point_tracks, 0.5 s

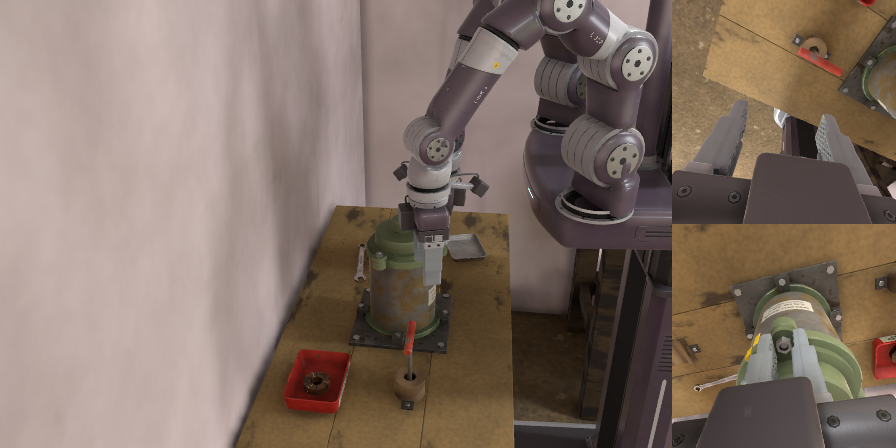R 219 23 1504, 5 87 49, -24 49 -84, 18. L 153 69 1209, 5 87 48, -9 -48 87, 66. Base. Camera 1728, -5 -87 -48
0: (441.5, 182.2, 1.445)
1: (441.2, 229.4, 1.520)
2: (439.1, 238.6, 1.487)
10: (427.0, 200.6, 1.151)
11: (421.2, 251.1, 1.246)
12: (431.6, 278.2, 1.171)
base: (0.000, 0.000, 0.000)

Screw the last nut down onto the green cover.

0: (441.4, 182.1, 1.446)
1: (443.2, 232.0, 1.510)
2: (437.4, 235.8, 1.498)
10: (427.0, 200.5, 1.151)
11: (421.3, 251.0, 1.247)
12: (431.6, 278.1, 1.172)
